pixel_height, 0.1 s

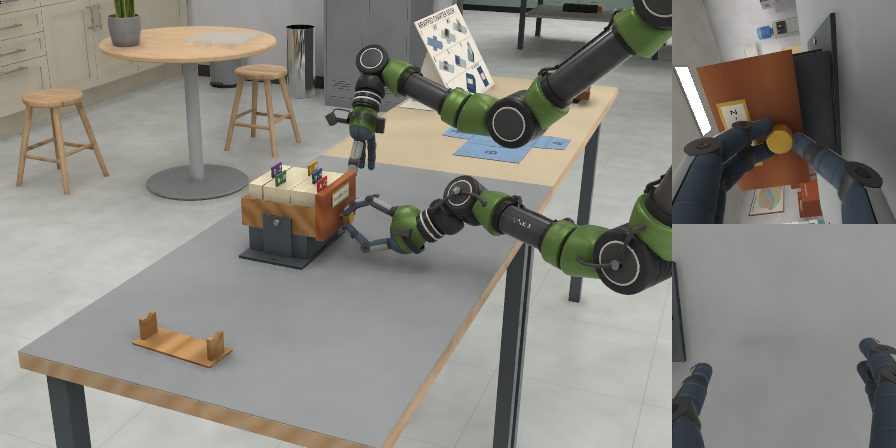R 49 619 1820, -8 100 2, 25 0 97, 126, tips 0 -79 143, 12 78 145, -12 77 145. L 28 619 1553, -91 -1 41, -11 96 -24, 14, tips 0 14 144, 12 -19 146, -12 -15 145. Base. Camera 691, 0 37 93, 100 0 0

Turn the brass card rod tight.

R358174072t500499500i500501500m500500500 L350219072452500521486t500498500i500502500m500501500 B500500500
